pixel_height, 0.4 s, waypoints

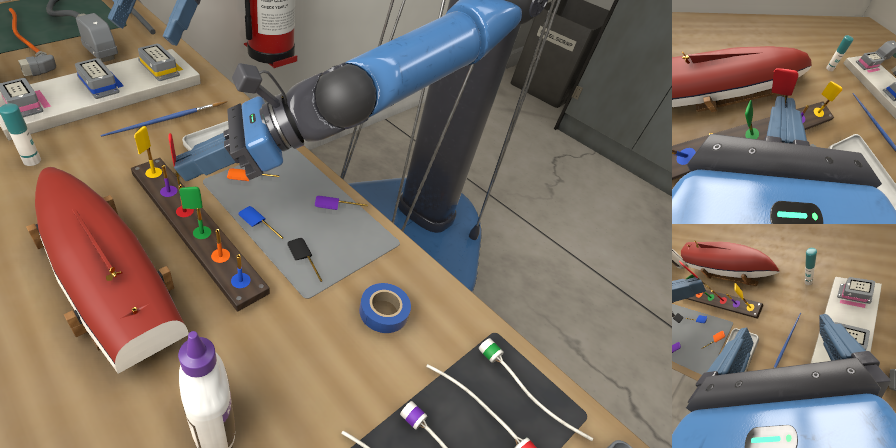R -267 365 761, -32 64 -70, -90 0 43, 94. L -158 428 507, -88 44 -17, -19 0 98, 2. Camera 523, 6 71 70, 100 -8 0

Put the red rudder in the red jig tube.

R144025158500500501500 L187168090500500500498
